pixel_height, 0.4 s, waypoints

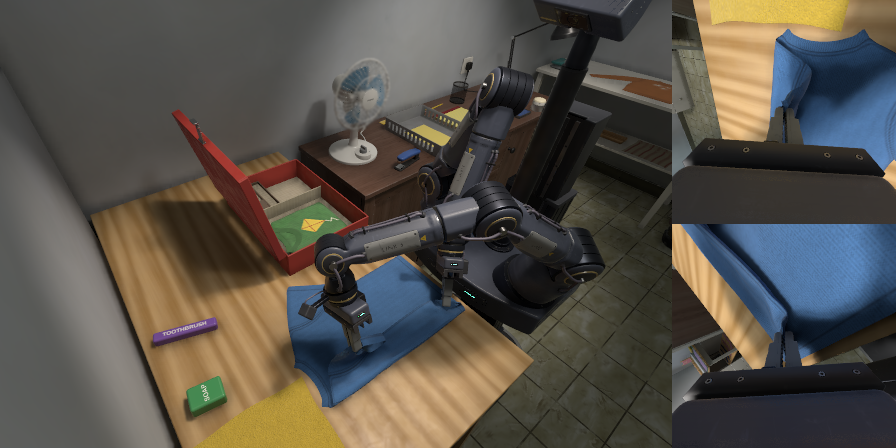R 304 776 587, -5 79 -61, 11 61 78, 3. L 55 717 426, 23 92 -30, -56 38 74, 3. Base. Camera 802, 1 66 75, 100 -2 0

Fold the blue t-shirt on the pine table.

R445300026500500500497 L360349089503500502498 B500500500
